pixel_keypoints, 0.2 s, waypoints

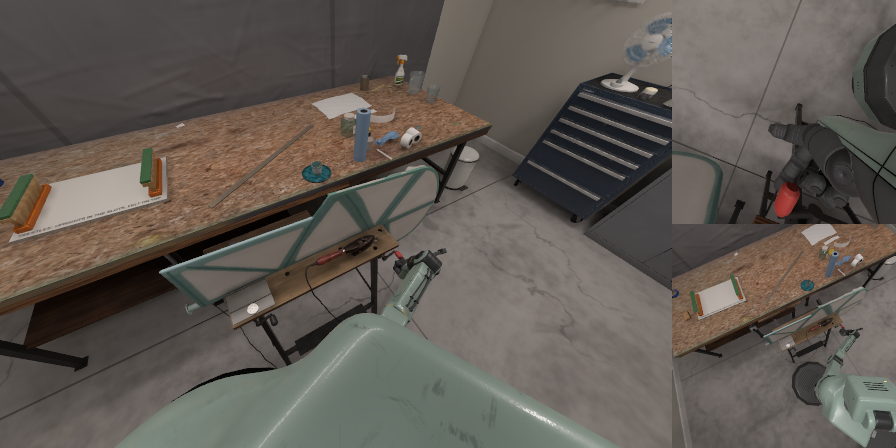R 287 144 1026, -22 -41 89, 10 89 44, 0, tips 69 101 108, 22 65 151, 8 52 90, -13 48 80. Base. Head -60 50. Camera 1604, 0 -64 -77

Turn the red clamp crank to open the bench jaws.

R577565463562539467562544467t468453488i498485494m500499500r500500500 B500500500 E500500
